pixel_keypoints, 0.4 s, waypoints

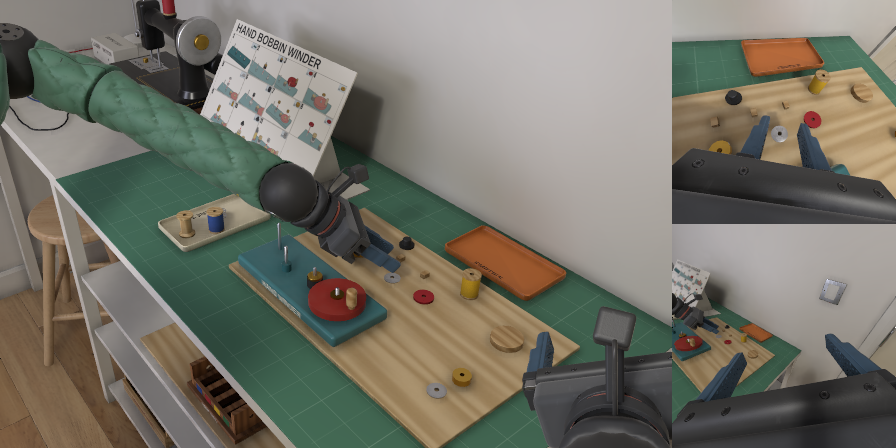R 248 102 611, 34 -36 87, 87 -22 -44, 110. L 86 52 1128, 76 48 45, 16 53 -83, 40. Camera 716, 1 -84 -54

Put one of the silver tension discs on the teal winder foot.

R775789498702682499852650498 L501508507560574507551541509
